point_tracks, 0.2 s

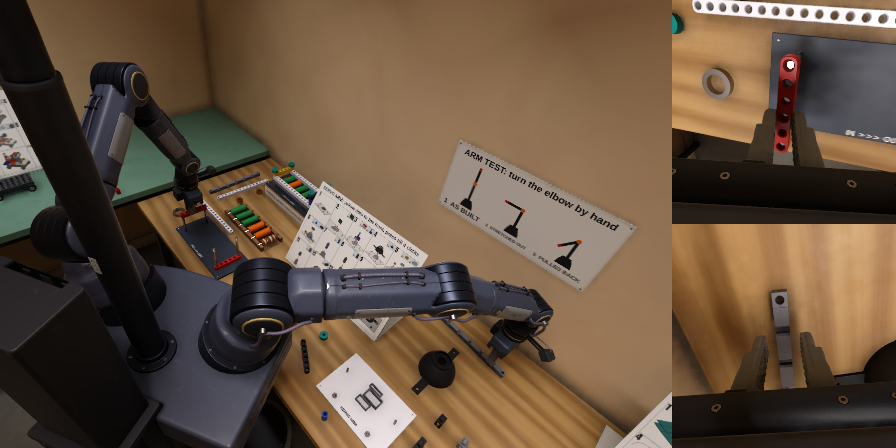R 439 365 999, -10 75 65, -81 32 -49, 30. L -505 -51 1259, -23 62 75, 63 68 -38, 14. Base. Camera 930, 10 -75 -65
0: (512.6, 331.4, 0.921)
1: (499.8, 351.2, 1.012)
2: (489.1, 360.2, 0.987)
10: (186.8, 184.0, 1.169)
11: (191.8, 211.6, 1.253)
12: (187.1, 205.0, 1.266)
base: (0.000, 0.000, 0.000)

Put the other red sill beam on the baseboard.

0: (506.2, 332.2, 0.940)
1: (494.2, 351.6, 1.031)
2: (483.6, 360.5, 1.006)
10: (188.6, 191.5, 1.190)
11: (192.4, 216.8, 1.276)
12: (189.7, 213.0, 1.283)
